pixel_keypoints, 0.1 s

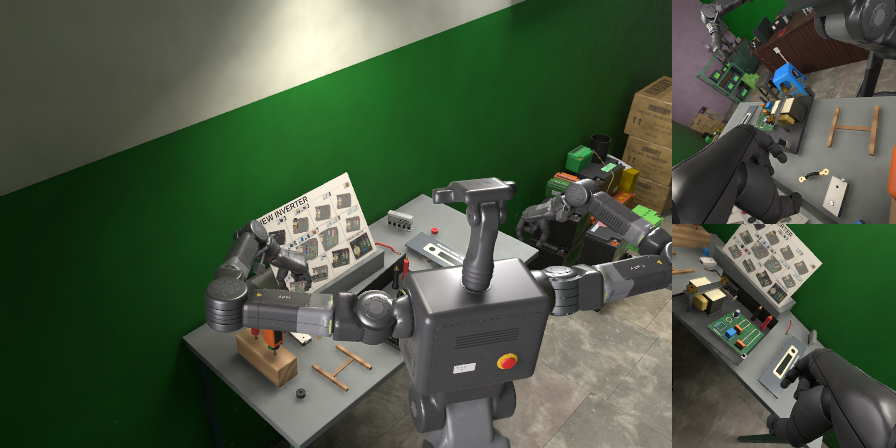R 576 48 1847, 1 82 58, -83 -31 46, 23, tips 15 21 124, 15 73 126, 7 43 74, -10 40 66, -21 40 59. L -113 183 1775, 5 77 63, -99 10 -5, 26, tips 15 -18 124, 15 -75 126, 6 -44 74, -10 -40 66, -21 -39 59. Base. Camera 1375, -1 -82 -57

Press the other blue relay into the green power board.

R699473500t500500500i499500500m500500500r500500500l501500499 L453555504448600507467600503t500500500i500500500m499500500r500500500l500500500 B500500500
